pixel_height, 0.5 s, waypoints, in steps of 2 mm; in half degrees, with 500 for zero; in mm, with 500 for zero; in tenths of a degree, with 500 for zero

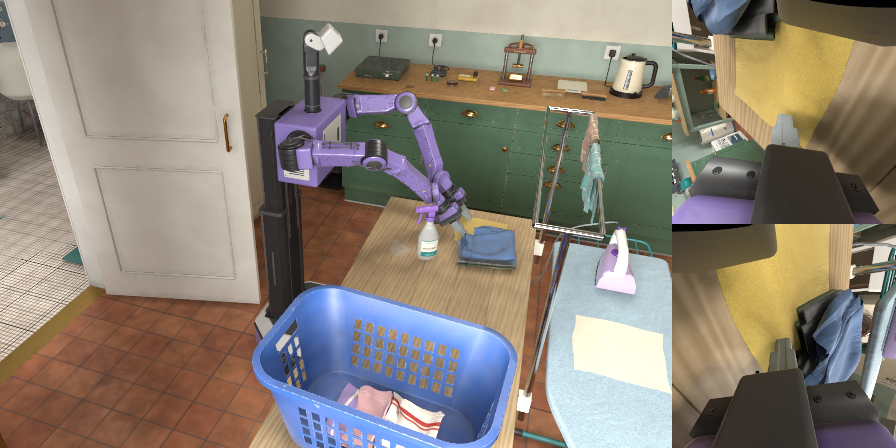R 499 1211 1878, 65 73 -23, 68 -69 -25, 0. L 547 1216 2006, 64 74 -23, -69 68 25, 0. Base. Camera 2032, 0 53 85, 100 1 0

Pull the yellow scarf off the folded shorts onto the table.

R469235409499500497500 L467217406500500501500 B500500500
